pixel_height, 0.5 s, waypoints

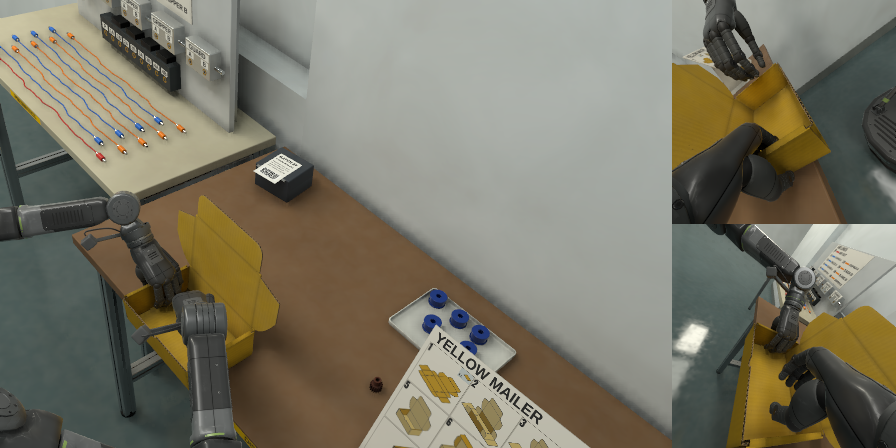R -167 1060 850, -2 99 15, -34 -15 93, 33, tips 15 24 124, 21 73 125, 4 71 125, -12 72 122, -27 74 109. L -264 1155 1009, 4 100 -3, -74 5 67, 6, tips 15 -36 123, 21 -56 124, 4 -59 124, -12 -60 122, -26 -61 109. Base. Camera 1171, 8 66 75, 99 -12 0

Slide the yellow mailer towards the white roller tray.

R216356056486463498501t500498500i500498500m500499499r500500500l500500500 L155302007501500501496t501493498i500496502m500498501r500502499l500500500 B500500500
